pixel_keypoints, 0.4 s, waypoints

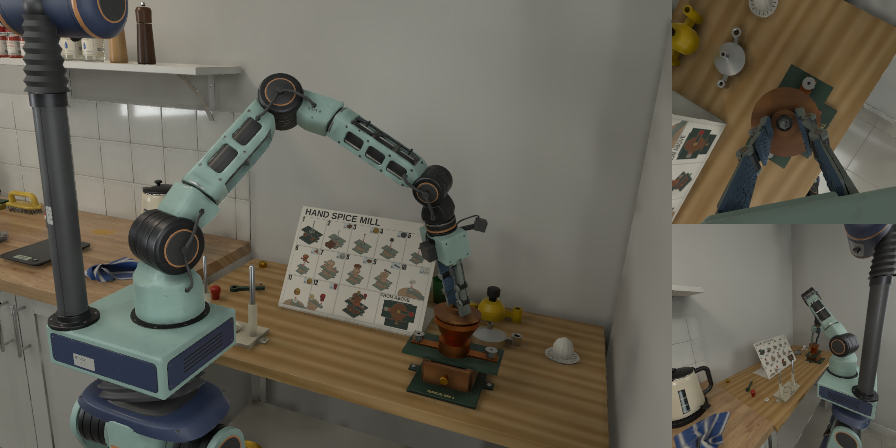R 266 170 1227, 26 88 40, 36 29 -88, 36. Base. Camera 706, 3 -96 -29

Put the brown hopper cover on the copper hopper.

R608548501617615488622621514 B500500500
